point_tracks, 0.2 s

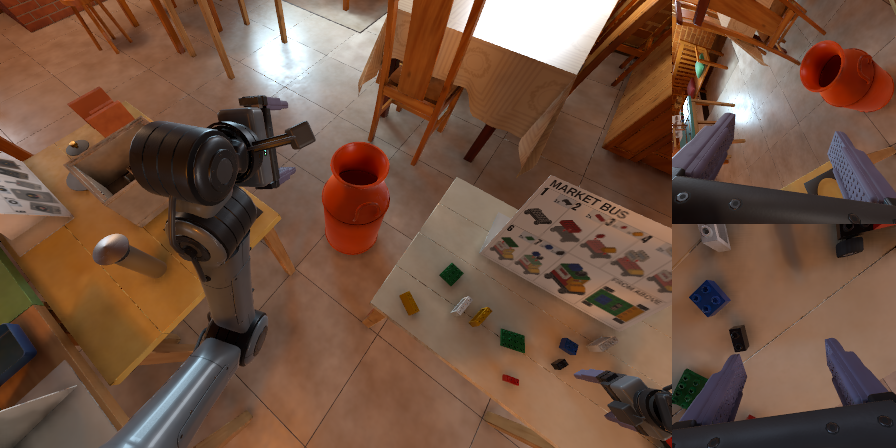R 624 406 599, 10 40 91, 42 81 -41, 80. L -91 -141 423, 23 -41 88, 5 91 41, 94. Base. Camera 799, 0 -44 -90
0: (649.6, 406.7, 0.490)
1: (580.2, 371.6, 0.620)
2: (615.5, 417.4, 0.579)
10: (240.6, 149.5, 0.317)
11: (285.3, 172.5, 0.446)
12: (275.7, 101.2, 0.400)
base: (0.000, 0.000, 0.000)

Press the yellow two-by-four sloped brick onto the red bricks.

0: (618.9, 392.9, 0.501)
1: (557.9, 360.7, 0.631)
2: (590.7, 405.1, 0.590)
10: (240.6, 149.6, 0.317)
11: (285.4, 172.6, 0.447)
12: (275.8, 101.2, 0.400)
